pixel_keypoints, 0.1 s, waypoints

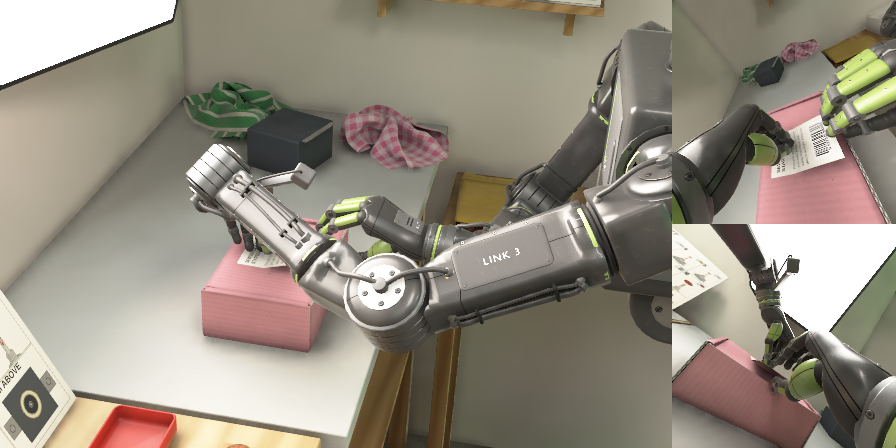R -10 33 1497, -83 32 46, -50 -79 -35, 19, tips 15 28 124, 21 62 126, 4 63 125, -13 62 122, -28 65 109. L -97 29 1523, 16 78 60, -2 61 -79, 0, tips 14 -45 124, 22 -52 126, 4 -51 123, -12 -48 120, -27 -53 109. Base. Camera 856, 3 -87 -48

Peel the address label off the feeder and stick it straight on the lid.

R567494500500549500488520501t500500500i500500500m499499500r500500500 L413437502431545501432532501t503487495i498510496m500501500r500497502l500499500 B500500500
